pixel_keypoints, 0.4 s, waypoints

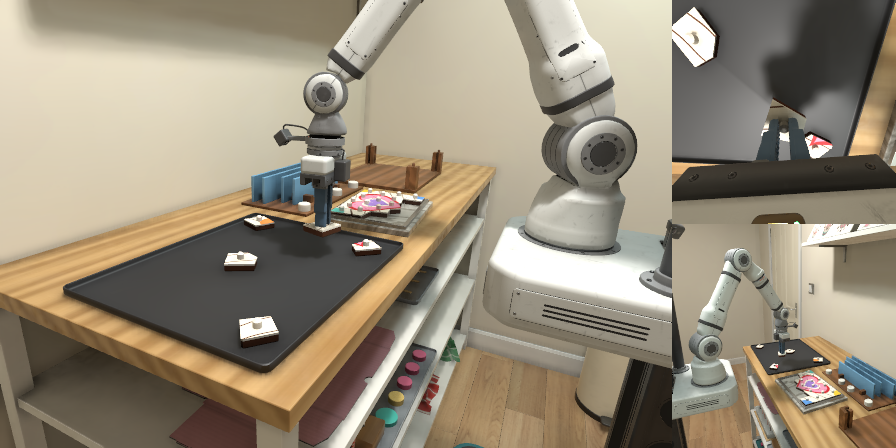R -25 -10 809, -4 95 30, 33 -27 90, 11. Base. Camera 1200, 4 -95 -31

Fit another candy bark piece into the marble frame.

R526383645523468648524465634 B500500500
